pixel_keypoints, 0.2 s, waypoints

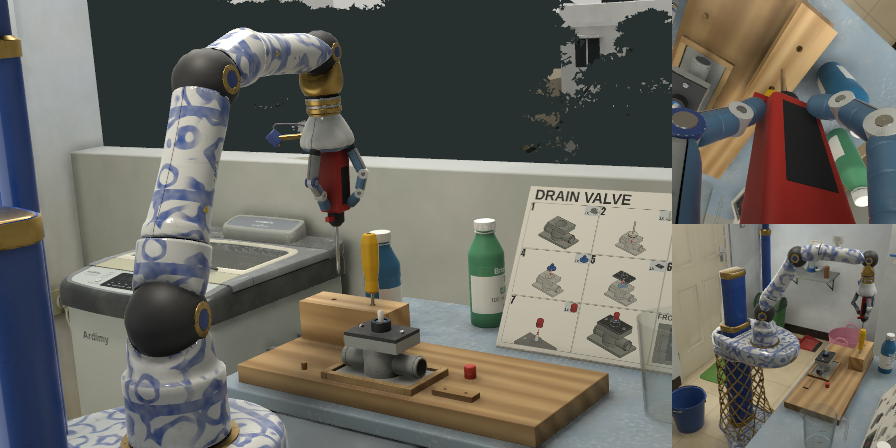R -6 -41 1824, 9 97 22, 55 -23 80, 39, tips 0 -23 145, 24 15 146, -28 15 146. Base. Camera 1491, -7 -98 -20

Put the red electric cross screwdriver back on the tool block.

R484372514482476518498469510t500508497i473491487m531491486 B500500500
